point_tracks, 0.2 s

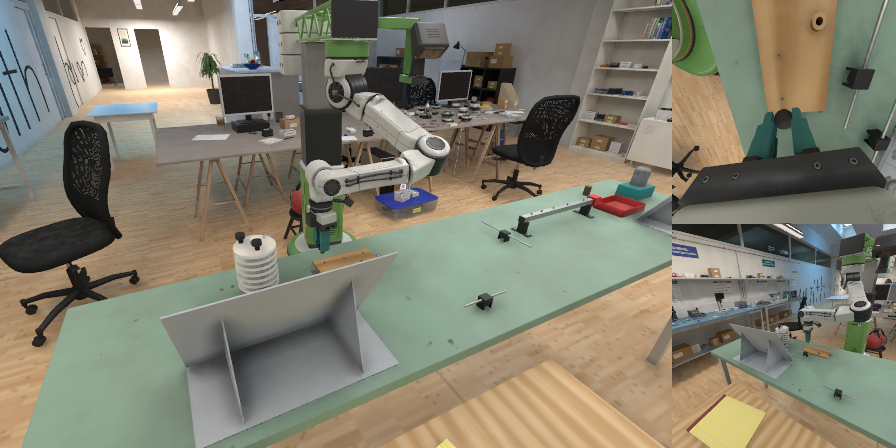R -43 65 1056, 0 89 45, 53 38 -76, 23. Base. Camera 616, 0 -89 -45
0: (320.4, 208.5, 1.002)
1: (317.6, 241.1, 1.072)
2: (324.7, 247.2, 1.040)
base: (0.000, 0.000, 0.000)

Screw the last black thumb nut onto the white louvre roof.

0: (314.4, 199.7, 0.976)
1: (313.0, 235.5, 1.036)
2: (317.9, 237.7, 1.024)
